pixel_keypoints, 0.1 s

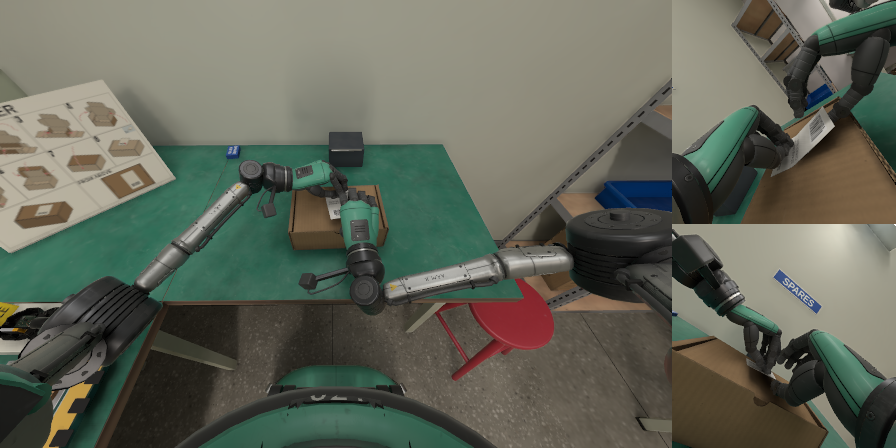R 25 -35 528, -5 -29 96, -4 -96 -29, 27, tips 16 24 124, 22 65 125, 4 66 125, -12 62 121, -28 68 110. L 12 -75 590, 60 37 71, -76 52 38, 0, tips 14 -49 121, 22 -52 126, 4 -54 125, -13 -48 121, -28 -49 109. Base. Head 0 46. Camera 1308, 0 -62 -79

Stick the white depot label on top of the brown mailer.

R516498499510493501509460498t499497500i500500500m500500500r499504500l500500500 L473424514499464515507455511t501502501i499509497m500503499r500500500l500500500 B500500500
